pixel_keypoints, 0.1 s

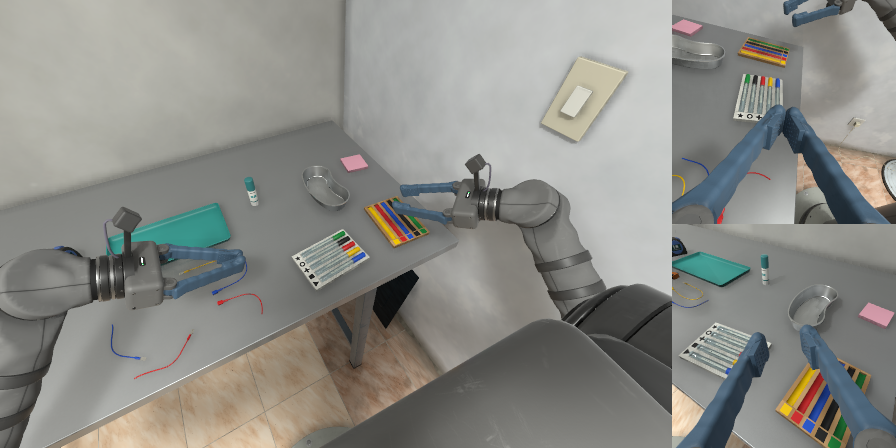R 154 -57 663, -80 -11 58, 44 -77 46, 36. L -177 66 515, 79 -5 61, 51 61 -61, 0. Camera 625, 0 -67 -74

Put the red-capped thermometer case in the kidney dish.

R603464537548486524552457524 L349551562421552557418540556
